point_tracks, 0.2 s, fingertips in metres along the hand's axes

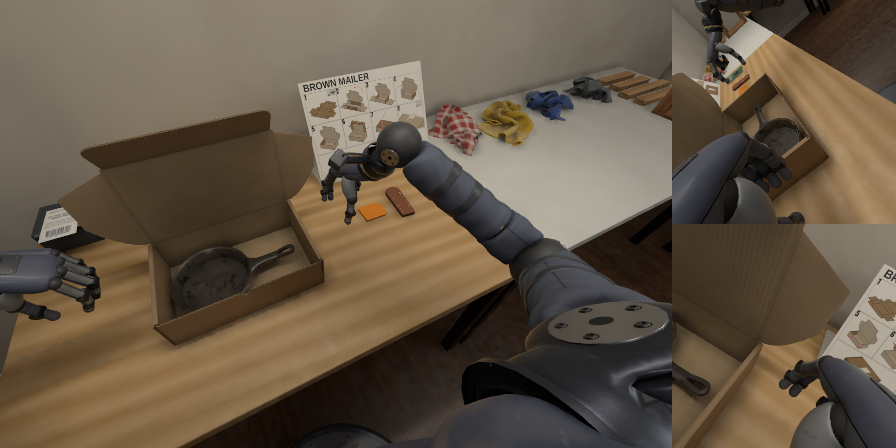R 4 -39 644, -17 77 62, -50 -61 62, 74, tips 15 2 124, 24 91 125, 6 91 126, -10 40 66, -21 39 60. L -431 138 464, 0 67 74, -92 29 -27, 33, tips 14 -23 124, 20 -71 125, 4 -71 125, -13 -72 122, -28 -74 109. Base. Head -26 48. Camera 1380, 0 -67 -74
0: (347.2, 157.0, 0.570)
1: (347.7, 218.0, 0.615)
2: (326.5, 194.2, 0.673)
3 thumb: (0.015, 0.002, 0.124)
4 index: (0.024, 0.091, 0.125)
5 middle: (0.006, 0.091, 0.126)
6 ring: (-0.010, 0.040, 0.066)
7 little: (-0.021, 0.039, 0.060)
10: (5.1, 267.0, 0.375)
11: (49.0, 314.3, 0.457)
12: (87.4, 302.1, 0.471)
13 thumb: (0.014, -0.023, 0.124)
14 index: (0.020, -0.071, 0.125)
15 middle: (0.004, -0.071, 0.125)
16 ring: (-0.013, -0.072, 0.122)
17 little: (-0.028, -0.074, 0.109)
base: (0.000, 0.000, 0.000)
head: (-0.455, 0.838)

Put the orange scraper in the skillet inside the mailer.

0: (361.6, 146.6, 0.594)
1: (363.7, 204.9, 0.646)
2: (343.1, 182.2, 0.703)
4 index: (0.024, 0.092, 0.125)
10: (5.3, 266.9, 0.375)
11: (49.0, 314.3, 0.457)
12: (87.5, 302.0, 0.472)
13 thumb: (0.015, -0.023, 0.125)
